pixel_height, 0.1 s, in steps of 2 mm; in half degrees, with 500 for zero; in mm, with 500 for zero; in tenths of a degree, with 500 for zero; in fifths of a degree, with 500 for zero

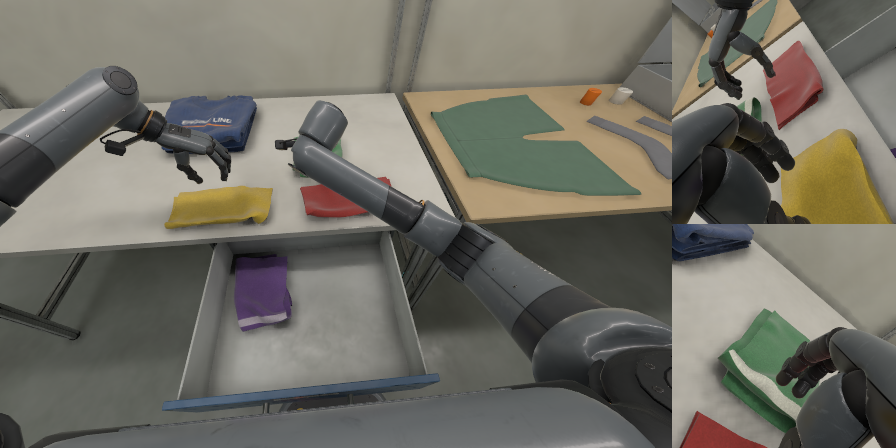R -52 443 554, -1 100 9, -10 -9 99, 63, tips 17 7 124, 27 86 125, 6 86 125, -16 86 121. L -310 418 477, 3 100 0, -96 3 -27, 42, tips 17 -18 124, 26 -76 125, 6 -76 125, -15 -76 121. Base. Head -5 52. Camera 1365, 0 79 61, 100 0 0

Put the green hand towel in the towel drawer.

R316158457500502500500t500500500i500499500m500500500r500501500 L210175473500500500501t500500500i500500500r500499500 B500500500
